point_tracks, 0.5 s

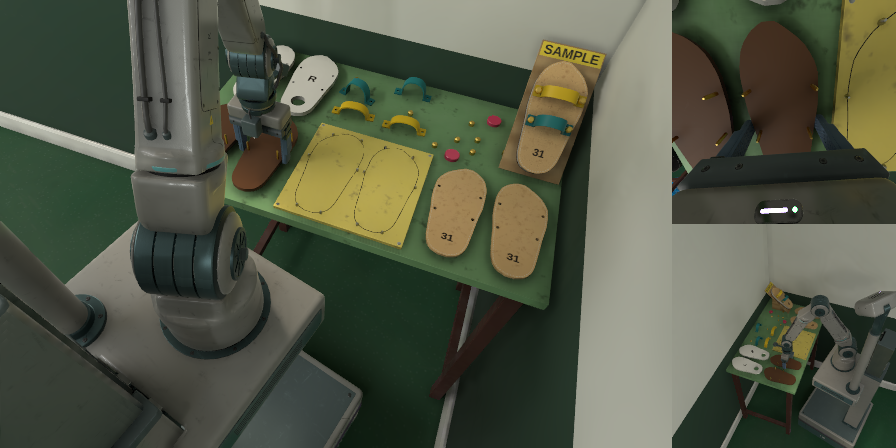R -149 -154 932, -4 58 82, 94 31 -17, 87. Base. Camera 700, 3 -58 -82
0: (257.6, 103.6, 0.834)
1: (240.5, 142.2, 0.941)
2: (287.1, 156.4, 0.923)
base: (0.000, 0.000, 0.000)

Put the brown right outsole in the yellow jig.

0: (271.7, 100.0, 0.814)
1: (252.8, 139.9, 0.922)
2: (300.2, 154.2, 0.903)
